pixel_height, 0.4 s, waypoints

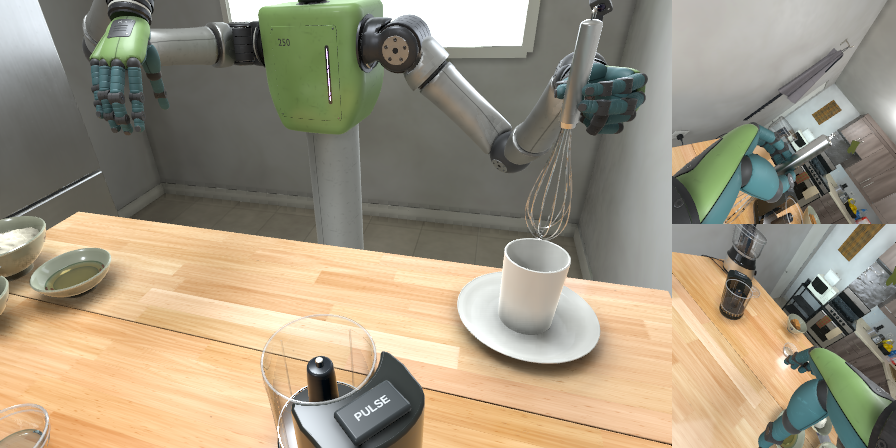R -301 171 661, 0 100 0, -2 0 -100, 96, tips 15 -12 123, 21 106 124, 4 106 125, -13 107 122, -28 104 102. L 265 141 496, -83 -5 -55, -55 0 83, 15, tips 16 -34 123, 23 -64 125, 6 -63 124, -10 -43 56, -22 -41 51. Camera 484, -3 51 86, 100 7 0

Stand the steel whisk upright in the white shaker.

L567117316496500502486t501483494i499508497m500509496r500500500l501501501
